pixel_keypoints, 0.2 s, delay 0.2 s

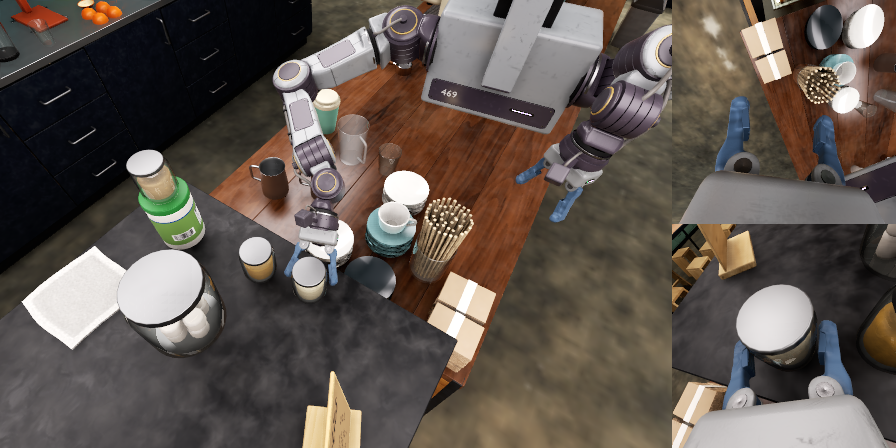R -48 99 733, -19 98 -12, -98 -18 9, 72. L 349 -48 646, -21 59 78, -42 -78 47, 72. Base. Camera 1932, 3 -58 -81

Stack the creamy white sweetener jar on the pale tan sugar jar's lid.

R486485500488578503462571498 B500500500
